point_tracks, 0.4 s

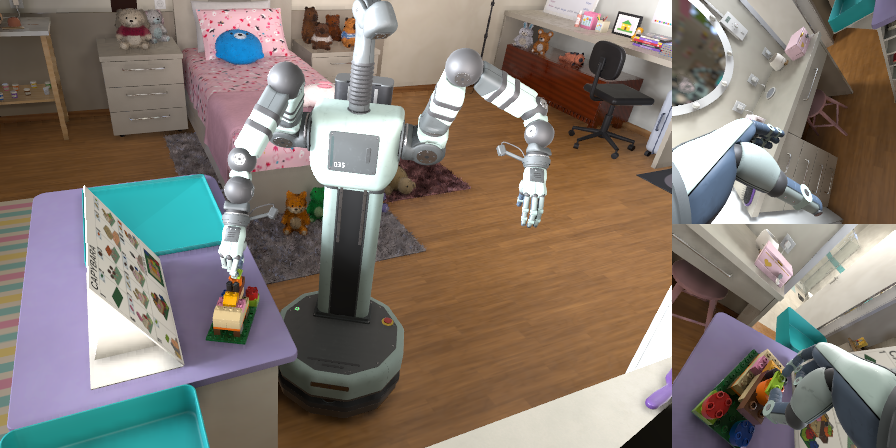R -239 119 1256, -5 86 51, -10 50 -86, 12, tips 14 22 91, 14 55 92, 6 37 53, -9 36 47. L 476 -29 1320, -7 84 53, 14 -52 84, 81, tips 13 10 103, 18 -89 104, 3 -90 105, -11 -90 102. Base. Camera 1688, 6 -84 -53
0: (234.1, 229.9, 1.195)
1: (238.3, 268.4, 1.270)
2: (234.9, 276.0, 1.243)
3: (0.014, 0.022, 0.091)
4: (0.014, 0.055, 0.092)
5: (0.006, 0.037, 0.053)
6: (-0.009, 0.036, 0.047)
10: (534.4, 169.3, 1.256)
11: (518.4, 202.0, 1.362)
12: (525.0, 221.9, 1.278)
13: (0.013, 0.010, 0.103)
14: (0.018, -0.089, 0.104)
15: (0.003, -0.090, 0.105)
16: (-0.011, -0.090, 0.102)
base: (0.000, 0.000, 0.000)

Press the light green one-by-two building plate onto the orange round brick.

0: (233.7, 232.0, 1.198)
1: (237.7, 271.8, 1.267)
2: (235.5, 276.6, 1.250)
3: (0.014, 0.026, 0.089)
4: (0.015, 0.050, 0.089)
10: (534.3, 169.2, 1.256)
11: (518.4, 201.9, 1.362)
12: (525.0, 221.8, 1.278)
